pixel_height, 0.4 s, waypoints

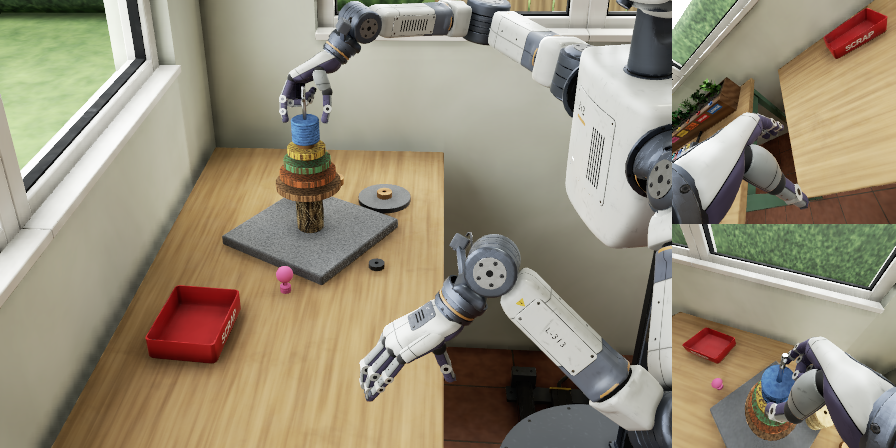R -85 673 1558, -6 88 -46, -99 0 14, 45, tips 15 6 124, 15 88 125, 6 44 74, -10 40 66, -21 39 60. L 80 797 896, 0 100 0, 100 0 10, 96, tips 15 12 123, 21 -106 124, 4 -106 125, -13 -107 122, -28 -104 102. Base. Camera 958, -2 51 86, 100 3 0

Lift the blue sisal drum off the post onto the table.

R304118280500500500476t500512500i500487500m501500500r499500500l501500500 L408377162 B500500500
